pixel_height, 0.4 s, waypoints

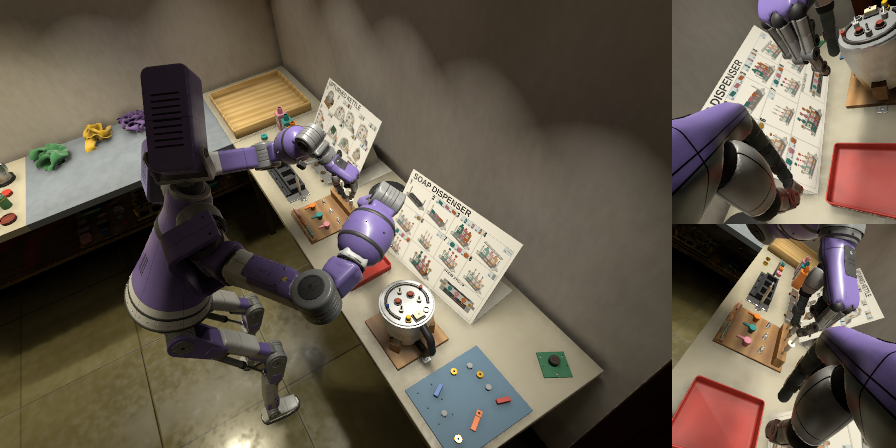R -1 891 793, 0 100 0, -32 0 95, 10, tips 15 29 124, 15 65 126, 7 43 74, -10 40 66. L -62 908 945, 0 100 0, -93 0 37, 0, tips 15 -36 124, 16 -58 125, 6 -44 64, -10 -42 57. Base. Camera 1151, -8 74 67, 99 11 0

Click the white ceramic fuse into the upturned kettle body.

R368225261500500500501t500500500i501499500m500500500r500500500 L346195243500500500501t501493498i501506497m500500500r500500501 B499431500
